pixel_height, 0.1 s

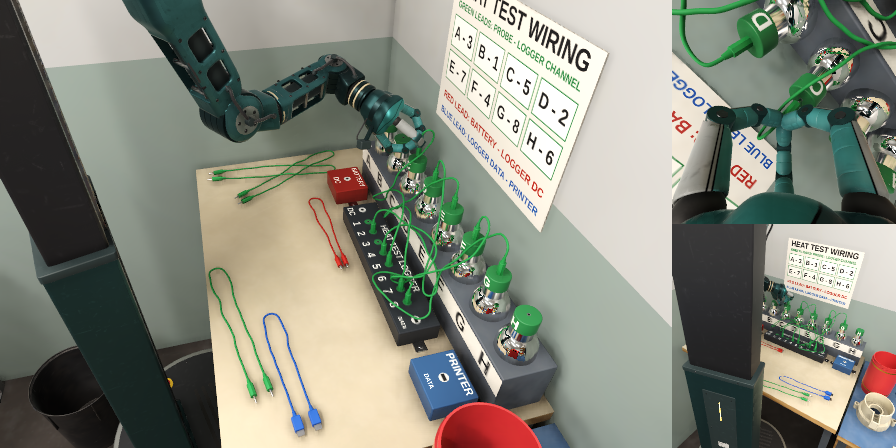R 187 567 919, 76 65 -5, -25 36 90, 0, tips 0 -10 138, 5 3 135, -9 5 138. Base. Camera 797, 1 65 76, 100 -1 0

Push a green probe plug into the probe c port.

R419145228500500500514t500521481i479488477m525485472 B500500500
